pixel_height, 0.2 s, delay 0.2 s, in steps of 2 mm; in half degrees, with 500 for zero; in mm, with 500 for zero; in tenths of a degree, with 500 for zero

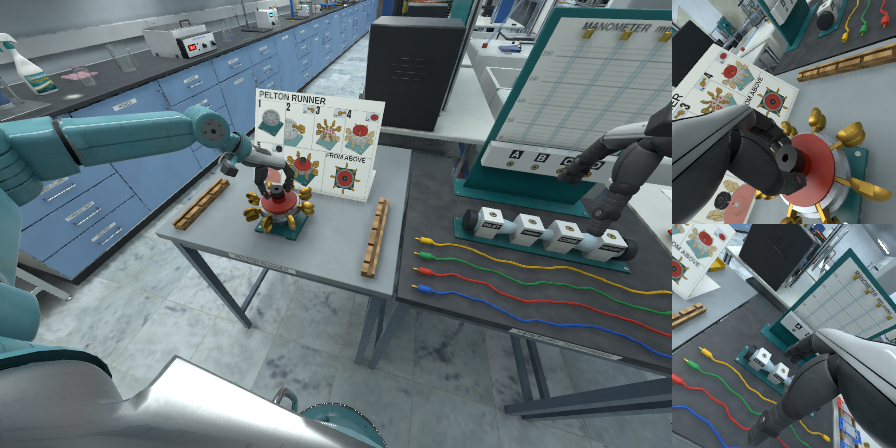R 354 218 250, 0 100 0, 34 0 94, 96, tips 15 -12 123, 21 106 124, 4 106 125. L -159 394 485, -2 100 0, -81 -1 -59, 41, tips 15 -19 125, 22 -75 126, 4 -74 125. Base. Camera 1365, 0 74 68, 100 0 0

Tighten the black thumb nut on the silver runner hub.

R581197574t500500500 L276189486501426499500t500500500i500500500m500500500 B500500500
